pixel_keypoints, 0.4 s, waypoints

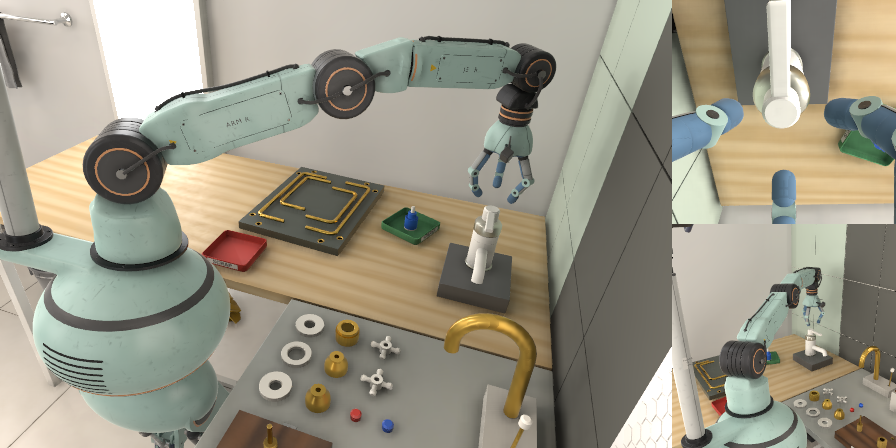R 337 -72 988, -4 84 54, -64 -44 63, 60, tips 0 -38 147, 33 19 147, -33 19 147. Base. Camera 696, 4 -84 -54

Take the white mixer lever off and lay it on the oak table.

R669394527669481530642461521t500508500i494497500m506497500 B500500500
